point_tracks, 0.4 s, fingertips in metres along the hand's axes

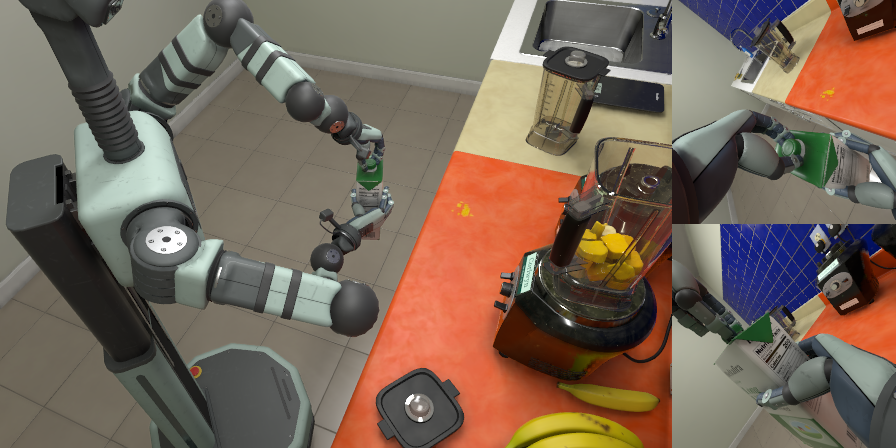R 76 -72 1142, -1 -78 63, 100 -3 -3, 58, tips 12 6 106, 17 80 107, 2 74 106, -11 76 102. L 74 -134 1092, 6 68 73, -68 57 -47, 19, tips 13 -24 104, 20 -56 105, 7 -56 105, -8 -36 47. Camera 955, -6 -68 -73
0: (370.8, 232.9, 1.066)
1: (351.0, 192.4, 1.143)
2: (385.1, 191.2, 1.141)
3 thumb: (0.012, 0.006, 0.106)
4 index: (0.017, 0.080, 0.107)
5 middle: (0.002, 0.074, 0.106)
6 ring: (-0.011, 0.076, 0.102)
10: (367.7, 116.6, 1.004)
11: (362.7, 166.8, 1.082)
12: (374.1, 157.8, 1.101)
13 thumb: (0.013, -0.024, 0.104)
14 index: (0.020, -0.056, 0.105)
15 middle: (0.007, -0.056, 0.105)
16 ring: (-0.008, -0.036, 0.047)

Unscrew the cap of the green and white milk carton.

0: (370.6, 232.3, 1.065)
1: (354.0, 191.7, 1.141)
2: (381.6, 190.7, 1.140)
3 thumb: (0.016, 0.023, 0.106)
4 index: (0.017, 0.076, 0.108)
5 middle: (0.004, 0.065, 0.105)
10: (367.6, 116.9, 1.005)
11: (362.2, 167.4, 1.082)
12: (374.4, 157.8, 1.102)
13 thumb: (0.013, -0.023, 0.104)
14 index: (0.020, -0.057, 0.105)
15 middle: (0.007, -0.057, 0.105)
